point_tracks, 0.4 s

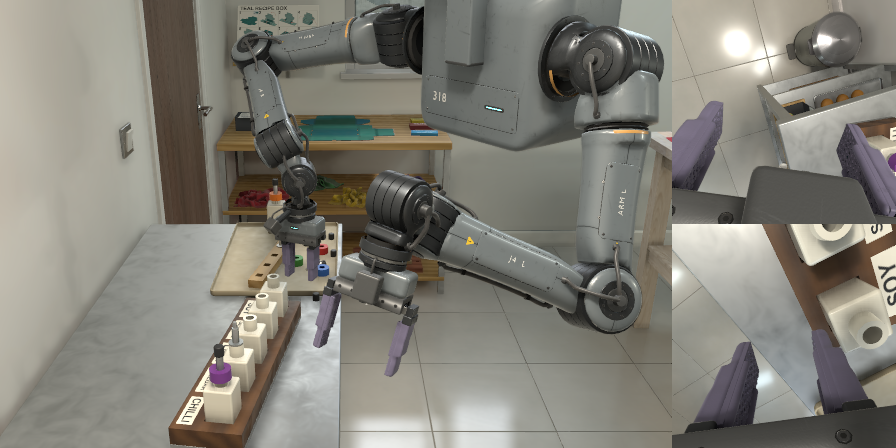R -73 100 1481, 0 93 36, -91 -15 39, 44. L 28 169 934, -26 95 16, -89 -30 33, 94. Camera 1640, -1 -93 -36
0: (299.0, 217.3, 1.437)
1: (313.9, 273.0, 1.468)
2: (286.9, 267.6, 1.494)
10: (380.0, 265.2, 0.915)
11: (317.9, 334.8, 0.953)
12: (395.1, 365.6, 0.915)

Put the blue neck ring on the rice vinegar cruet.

0: (311.3, 214.5, 1.536)
1: (325.9, 265.7, 1.572)
2: (298.6, 262.7, 1.588)
10: (379.9, 265.3, 0.915)
11: (317.9, 335.0, 0.954)
12: (395.1, 365.7, 0.916)
